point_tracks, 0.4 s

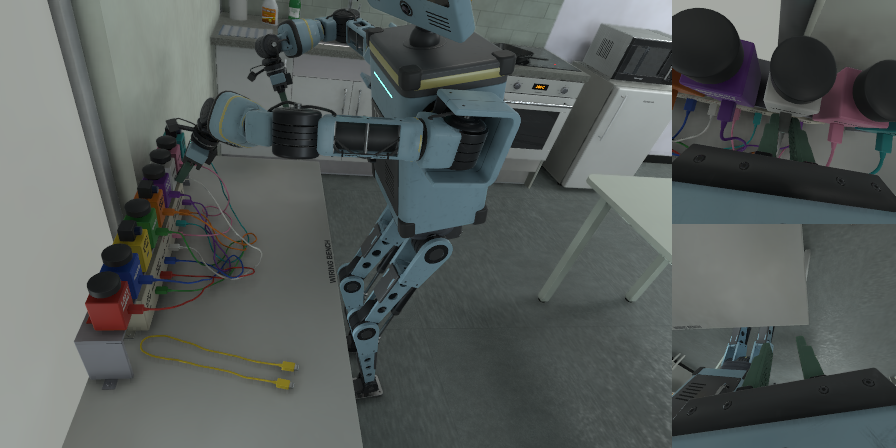R -170 -398 1430, 25 88 41, -14 -39 91, 34. L -417 -131 1111, -61 66 44, -11 -62 78, 15. Base. Camera 798, 13 -78 -62
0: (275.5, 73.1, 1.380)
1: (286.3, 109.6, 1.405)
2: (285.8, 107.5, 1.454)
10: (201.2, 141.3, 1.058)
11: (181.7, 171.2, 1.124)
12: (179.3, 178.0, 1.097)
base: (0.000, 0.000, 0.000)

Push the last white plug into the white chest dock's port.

0: (275.3, 73.1, 1.380)
1: (286.2, 109.6, 1.405)
2: (285.7, 107.5, 1.454)
10: (200.8, 141.4, 1.058)
11: (181.6, 169.3, 1.131)
12: (178.0, 179.7, 1.090)
